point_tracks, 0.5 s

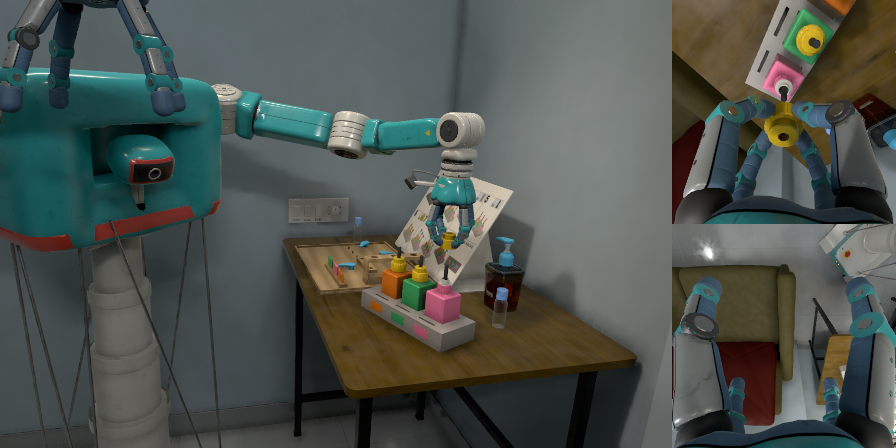R -193 -105 396, -3 97 26, 54 -20 82, 126, tips 0 -73 123, 72 0 123, 0 72 123, -72 0 123. L 225 31 943, -4 97 25, -33 -25 91, 27, tips 0 19 122, 20 0 122, 0 -21 122, -21 0 122. Base. Camera 1222, 3 -97 -26
0: (90.6, -63.0, 0.365)
1: (8.7, 95.8, 0.336)
2: (175.7, 99.1, 0.456)
3: (0.000, -0.073, 0.123)
4: (0.072, 0.000, 0.123)
5: (0.000, 0.072, 0.123)
6: (-0.072, 0.000, 0.123)
10: (454.3, 178.9, 0.913)
11: (441.6, 235.2, 0.965)
12: (454.4, 241.9, 0.922)
13: (0.000, 0.019, 0.122)
14: (0.020, 0.000, 0.122)
15: (0.000, -0.021, 0.122)
16: (-0.021, 0.000, 0.122)
base: (0.000, 0.000, 0.000)

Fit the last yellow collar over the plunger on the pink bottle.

0: (90.5, -63.0, 0.365)
1: (8.6, 95.8, 0.336)
2: (175.6, 99.1, 0.456)
10: (452.0, 200.8, 0.925)
11: (441.4, 256.4, 0.970)
12: (450.0, 261.5, 0.941)
13: (0.000, -0.001, 0.111)
14: (-0.008, -0.001, 0.105)
15: (0.000, 0.009, 0.104)
16: (0.009, 0.000, 0.104)
